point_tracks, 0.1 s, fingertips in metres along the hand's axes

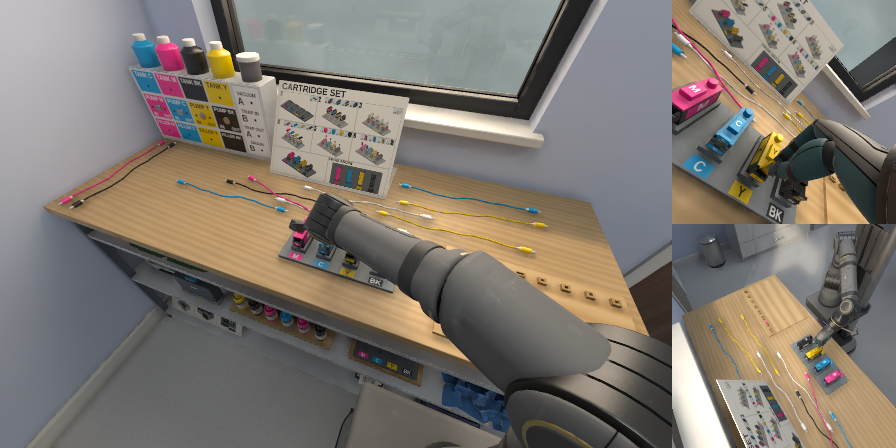R 34 48 592, 0 68 74, 49 -64 59, 0, tips 13 33 105, 14 45 106, 6 37 53. Base. Camera 553, 0 -70 -72
0: (352.6, 205.5, 0.504)
1: (348.0, 247.4, 0.587)
2: (352.0, 241.2, 0.598)
3 thumb: (0.013, 0.033, 0.105)
4 index: (0.014, 0.045, 0.106)
5 middle: (0.006, 0.037, 0.053)
base: (0.000, 0.000, 0.000)

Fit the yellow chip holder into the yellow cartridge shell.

0: (352.5, 208.4, 0.509)
1: (347.8, 249.5, 0.592)
2: (351.9, 243.4, 0.604)
3 thumb: (0.015, 0.040, 0.103)
4 index: (0.015, 0.039, 0.104)
5 middle: (0.006, 0.038, 0.053)
